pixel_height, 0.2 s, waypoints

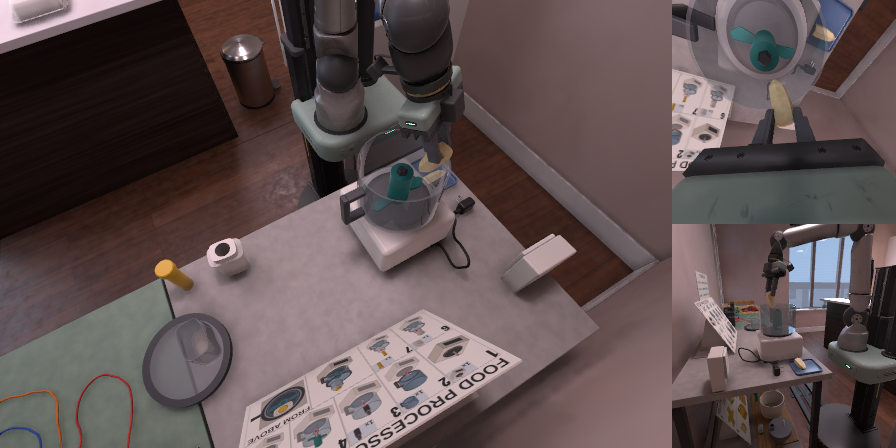R 150 440 384, 31 95 -10, 56 -10 82, 27. Base. Camera 747, -5 87 48, 100 6 0

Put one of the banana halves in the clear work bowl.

R435159276500500500498 B500500500
